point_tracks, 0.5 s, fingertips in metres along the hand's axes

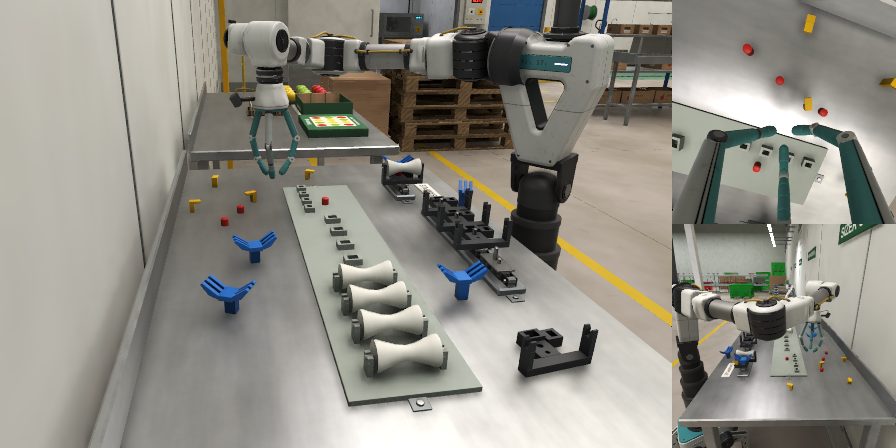R -146 -123 1267, 0 93 37, 3 -37 93, 27, tips 0 -20 199, 17 10 200, -17 10 199. Base. Camera 438, 2 -93 -37
0: (270.5, 119.0, 1.222)
1: (271.2, 173.1, 1.245)
2: (273.8, 167.5, 1.288)
3 thumb: (0.000, -0.020, 0.199)
4 index: (0.017, 0.010, 0.200)
5 middle: (-0.017, 0.010, 0.199)
base: (0.000, 0.000, 0.000)

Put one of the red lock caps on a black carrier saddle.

0: (226.0, 145.4, 1.128)
1: (225.4, 203.4, 1.151)
2: (232.9, 196.4, 1.194)
3 thumb: (0.000, -0.020, 0.200)
4 index: (0.017, 0.010, 0.199)
